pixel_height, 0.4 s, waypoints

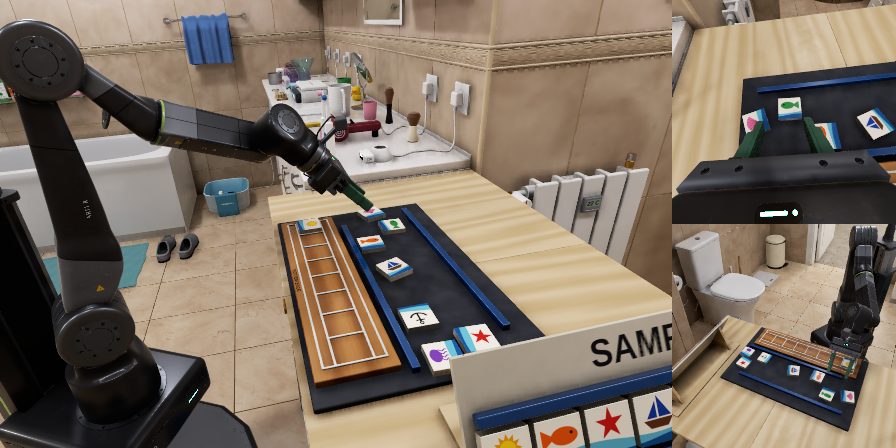R 34 343 786, 68 72 13, 19 0 -98, 56. Base. Camera 430, -3 45 89, 100 6 0

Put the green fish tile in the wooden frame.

R388199080500502499500 B500500500
